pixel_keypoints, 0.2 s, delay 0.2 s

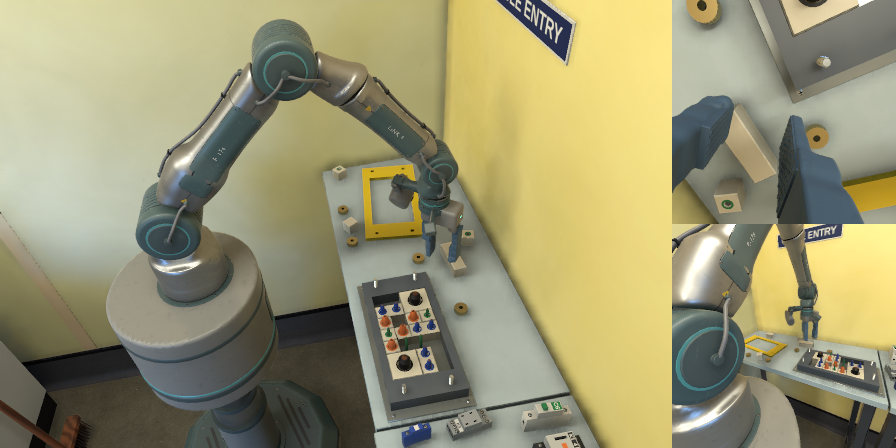R 228 60 1222, 10 74 67, -84 -29 45, 41. Base. Camera 973, -11 -74 -67

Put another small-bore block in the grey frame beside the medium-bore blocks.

R621444552632503555606500542 B500500500
